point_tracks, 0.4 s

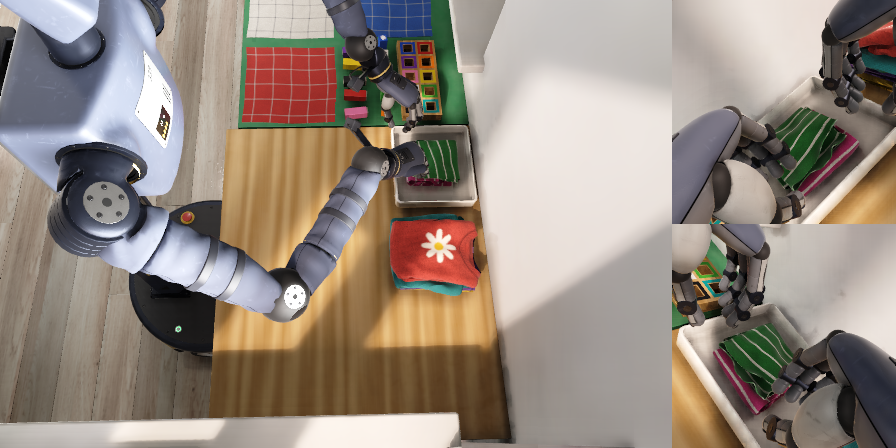R 153 -135 1248, 2 23 97, 87 -49 10, 20, tips 15 30 125, 21 64 125, 4 64 125, -13 65 122, -28 67 109. L 153 -240 1293, 2 59 81, -95 -25 21, 20, tips 15 -29 124, 21 -64 125, 4 -65 125, -13 -64 121, -27 -67 109. Base. Camera 1985, 1 -37 -93
0: (406.1, 146.3, 1.132)
1: (393.1, 169.4, 1.246)
2: (407.6, 161.3, 1.250)
3: (0.015, 0.030, 0.125)
4: (0.021, 0.064, 0.125)
5: (0.004, 0.064, 0.125)
6: (-0.013, 0.065, 0.122)
7: (-0.028, 0.067, 0.109)
10: (402.1, 84.3, 1.196)
11: (390.0, 122.1, 1.297)
12: (406.0, 125.6, 1.289)
13: (0.015, -0.029, 0.124)
14: (0.021, -0.064, 0.125)
15: (0.004, -0.065, 0.125)
16: (-0.013, -0.064, 0.121)
17: (-0.027, -0.067, 0.109)
base: (0.000, 0.000, 0.000)

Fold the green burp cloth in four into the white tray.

0: (399.8, 147.4, 1.126)
1: (387.9, 170.6, 1.241)
2: (402.6, 162.3, 1.244)
4: (0.021, 0.065, 0.125)
5: (0.004, 0.065, 0.125)
10: (396.0, 82.0, 1.190)
11: (384.8, 120.1, 1.292)
12: (400.7, 123.6, 1.283)
13: (0.015, -0.030, 0.124)
14: (0.021, -0.065, 0.126)
